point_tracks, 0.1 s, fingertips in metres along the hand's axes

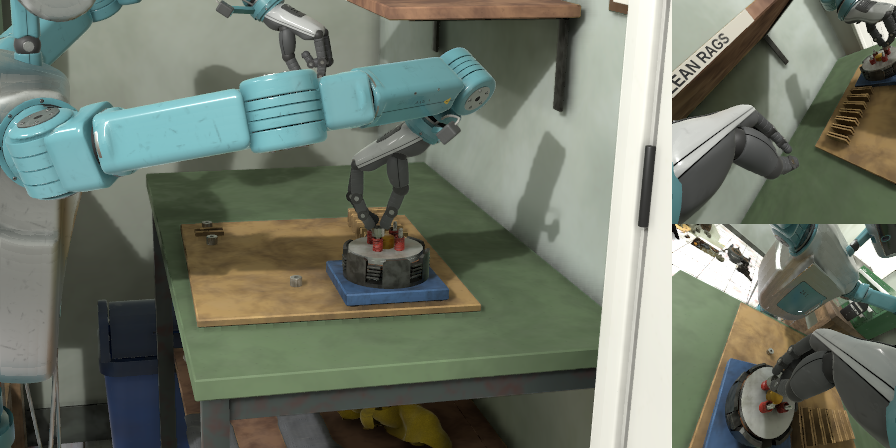R 58 -7 1544, -1 95 30, -96 -10 26, 4, tips 15 37 124, 24 57 125, 6 55 123. L -42 -244 1914, 16 96 24, -95 8 31, 1, tips 16 -35 124, 16 -59 125, 7 -43 74. Base. Camera 561, 1 -96 -29
0: (379.4, 132.6, 1.508)
1: (385.6, 218.6, 1.540)
2: (368.7, 217.0, 1.547)
3 thumb: (0.015, 0.037, 0.124)
4 index: (0.024, 0.057, 0.125)
5 middle: (0.006, 0.055, 0.123)
10: (298.5, 9.6, 1.885)
11: (304.5, 80.8, 1.917)
12: (316.0, 79.4, 1.911)
13 thumb: (0.016, -0.035, 0.124)
14 index: (0.016, -0.059, 0.125)
15 middle: (0.007, -0.043, 0.074)
base: (0.000, 0.000, 0.000)

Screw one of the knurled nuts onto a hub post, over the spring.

0: (380.6, 137.2, 1.508)
1: (385.3, 224.4, 1.535)
2: (371.7, 220.5, 1.552)
5 middle: (0.006, 0.058, 0.125)
10: (299.3, 9.9, 1.884)
11: (305.0, 81.1, 1.917)
12: (316.8, 79.6, 1.910)
13 thumb: (0.016, -0.034, 0.124)
